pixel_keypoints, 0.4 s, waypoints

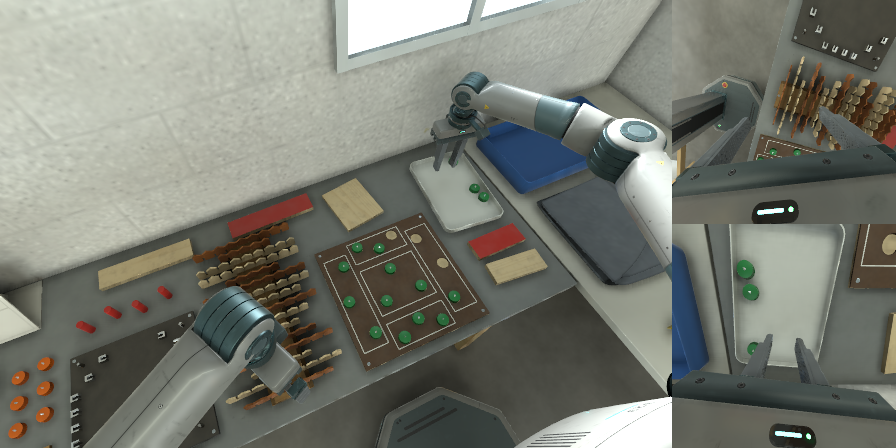R 330 -181 1069, 2 54 84, -97 23 -12, 42. L -109 254 626, 3 53 85, -76 -54 36, 128. Base. Camera 880, -3 -53 -85

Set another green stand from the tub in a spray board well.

R628350541627390538609397538 L424689500 B500500500
